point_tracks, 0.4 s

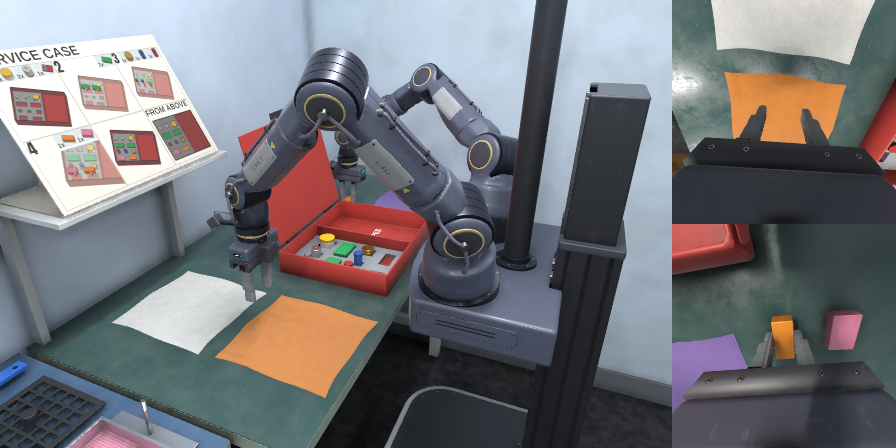R 43 -85 1682, 3 91 42, -87 -18 45, 28. L -162 136 1037, 3 91 42, 44 -38 81, 50. Base. Camera 657, -3 -91 -42
0: (347.0, 164.3, 1.631)
1: (353.8, 199.2, 1.671)
2: (341.5, 196.9, 1.693)
10: (252.4, 236.2, 0.987)
11: (267.0, 279.6, 1.065)
12: (248.2, 296.0, 1.008)
base: (0.000, 0.000, 0.000)

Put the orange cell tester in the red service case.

0: (346.7, 160.6, 1.626)
1: (353.1, 195.5, 1.666)
2: (341.5, 193.5, 1.686)
10: (252.3, 236.2, 0.987)
11: (267.0, 279.5, 1.065)
12: (248.1, 296.0, 1.008)
